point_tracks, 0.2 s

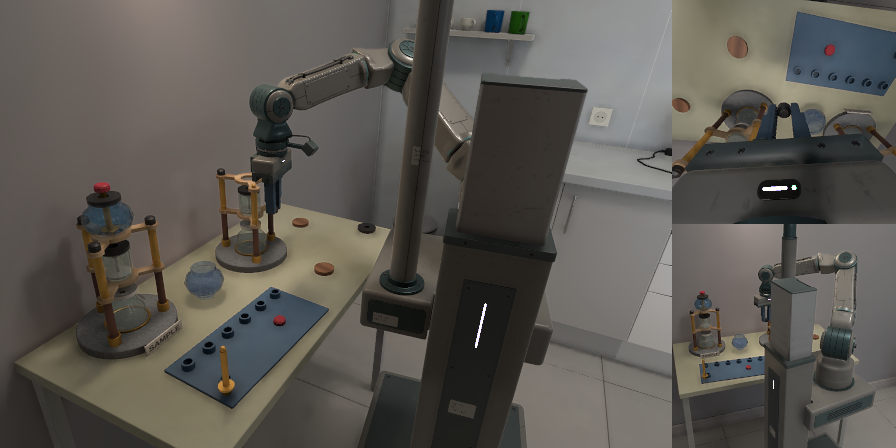R -139 -40 999, -4 90 43, -26 41 -88, 19. Base. Camera 622, 4 -90 -44
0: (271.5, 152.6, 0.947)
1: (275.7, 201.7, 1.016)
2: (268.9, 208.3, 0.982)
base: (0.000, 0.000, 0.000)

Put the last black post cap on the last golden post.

0: (262.5, 132.8, 0.970)
1: (265.7, 183.4, 1.031)
2: (262.1, 186.4, 1.013)
